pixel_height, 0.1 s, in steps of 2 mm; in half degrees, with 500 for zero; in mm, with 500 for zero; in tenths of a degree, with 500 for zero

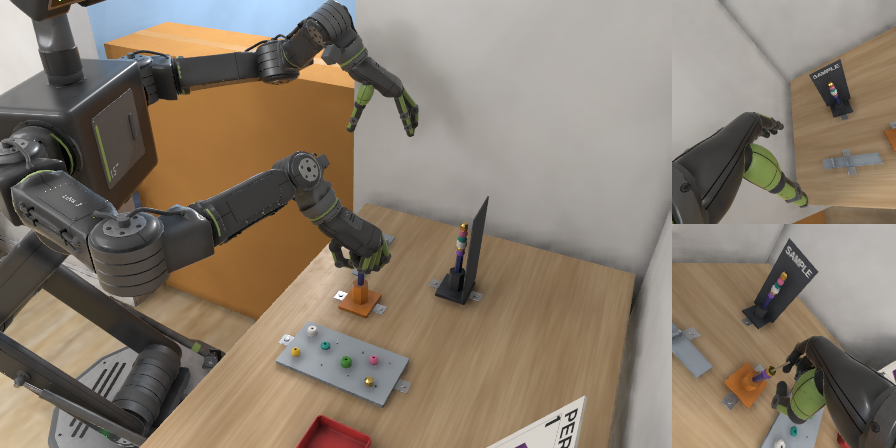R 38 637 798, 1 100 0, 98 -1 -20, 7, tips 18 31 106, 19 61 108, 7 45 64, -10 42 57, -21 41 52. L 85 469 1042, 0 100 0, -99 0 14, 96, tips 15 12 123, 21 -106 124, 4 -106 125, -13 -107 122, -28 -104 102. Base. Camera 1515, -1 56 83, 100 1 0

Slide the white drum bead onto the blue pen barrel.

R351285437500500500514t499491501i499510500m500499506r500498503l500500503 L380127523500500500500 B500500500
